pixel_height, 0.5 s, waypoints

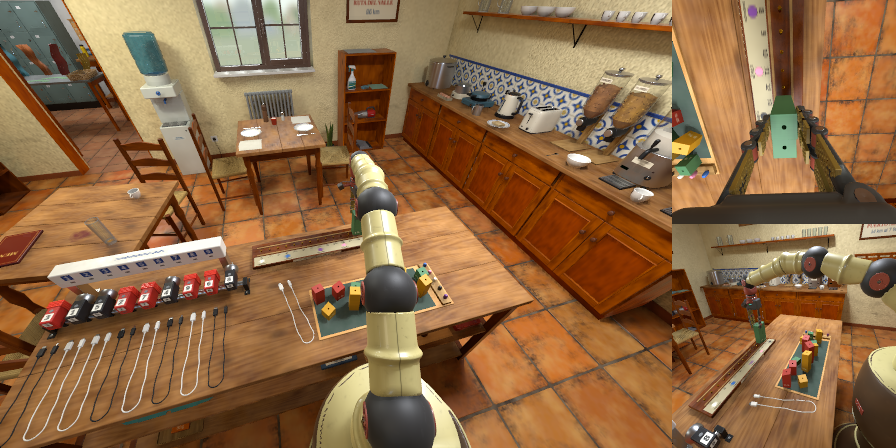R 101 770 898, 1 100 0, -26 0 97, 39. Base. Camera 947, 0 69 73, 100 0 0

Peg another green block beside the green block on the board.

R355213165501500500461 B500500500
